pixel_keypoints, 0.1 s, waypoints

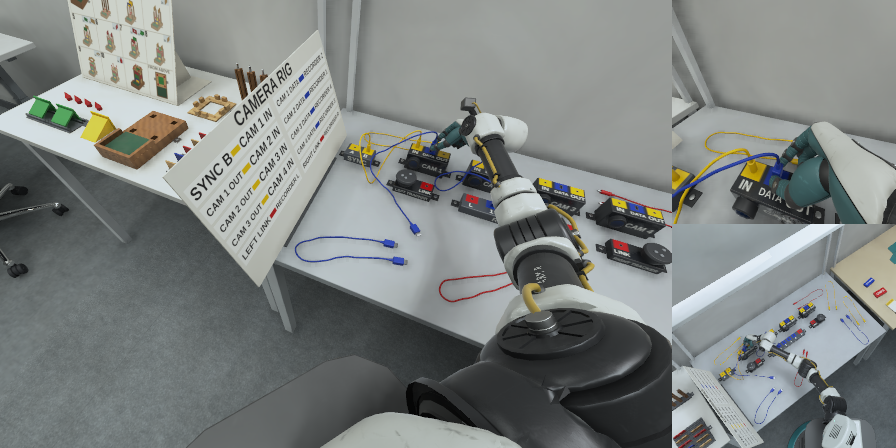R 292 -231 859, -57 28 77, 37 -74 55, 6, tips 18 32 124, 16 61 126, 7 45 62, -10 43 55, -22 42 50. Base. Head -29 50. Camera 1402, 3 -60 -80

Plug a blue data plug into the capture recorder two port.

R635345497596386495599375501t500497500i500503500m500500500r500500500l500500500 B500500500 E499500
